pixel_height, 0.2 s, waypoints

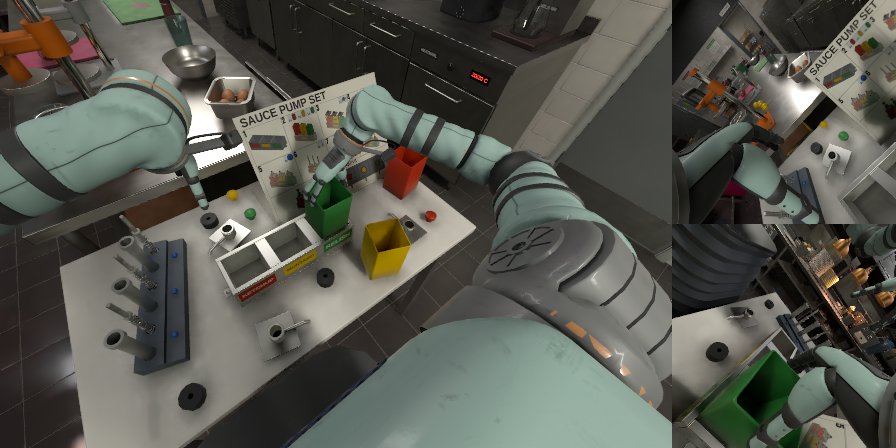R -7 466 435, -4 100 8, -81 2 -58, 81, tips 12 -11 103, 17 84 105, 3 83 106. L -232 337 329, 0 100 0, 59 0 -81, 81, tips 13 10 103, 18 -89 104, 3 -90 105. Base. Head -36 51. Camera 656, 2 80 60, 100 -3 0

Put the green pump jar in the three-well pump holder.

R325196173495501496486t500523504i500488503m500490500 L192185319500500500500 B500500500
